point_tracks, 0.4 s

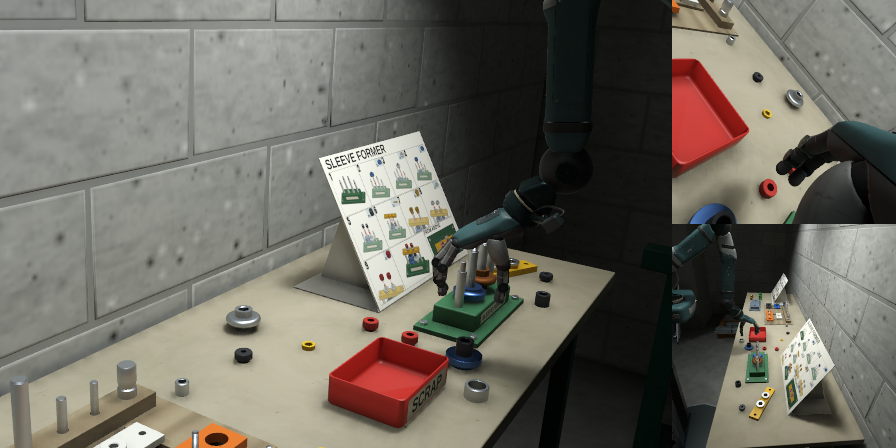R 212 104 1186, -6 95 29, -96 -14 25, 71, tips 15 4 125, 24 90 125, 6 90 125. Base. Camera 555, 6 -95 -29
0: (479.2, 215.9, 1.151)
1: (499.6, 293.9, 1.174)
2: (441.0, 284.5, 1.197)
3: (0.015, 0.004, 0.125)
4: (0.024, 0.090, 0.125)
5: (0.006, 0.090, 0.125)
base: (0.000, 0.000, 0.000)

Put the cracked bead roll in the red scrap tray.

0: (474.6, 170.6, 1.184)
1: (494.3, 248.2, 1.203)
2: (438.8, 238.1, 1.236)
3: (0.015, 0.003, 0.125)
4: (0.024, 0.089, 0.125)
